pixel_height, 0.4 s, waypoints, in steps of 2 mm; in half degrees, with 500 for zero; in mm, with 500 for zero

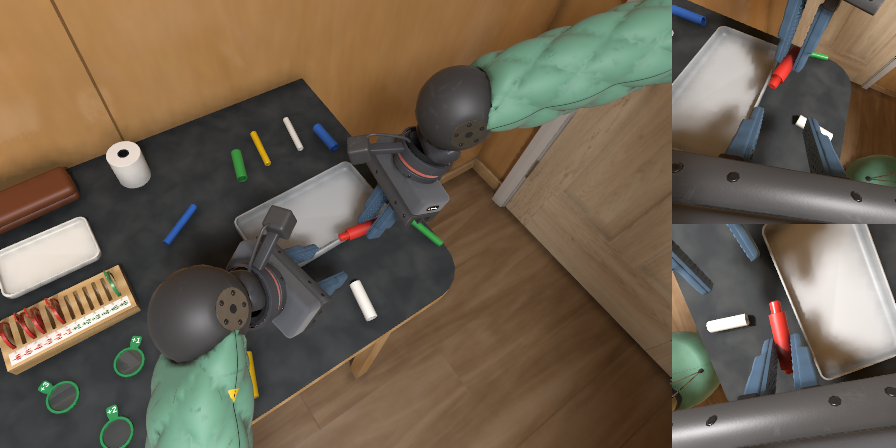R 90 524 314, -31 94 -14, -42 0 91, 16. L 22 518 242, 55 64 54, 70 0 -71, 44. Camera 1419, 7 86 51, 100 -8 0

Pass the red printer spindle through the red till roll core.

R364208442500567499484 L302291451500466500500
